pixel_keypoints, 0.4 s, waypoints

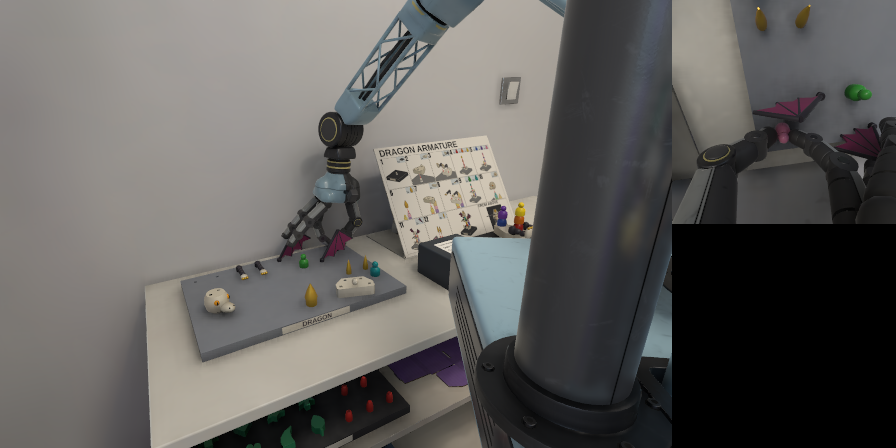R -4 38 961, -6 95 30, -94 5 -34, 13, tips 0 -21 176, 30 121 160, 0 15 177, -30 121 160. Camera 409, -4 -94 -34

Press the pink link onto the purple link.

R506430480507499479499499483t500505498i500493506m500494498r500493505
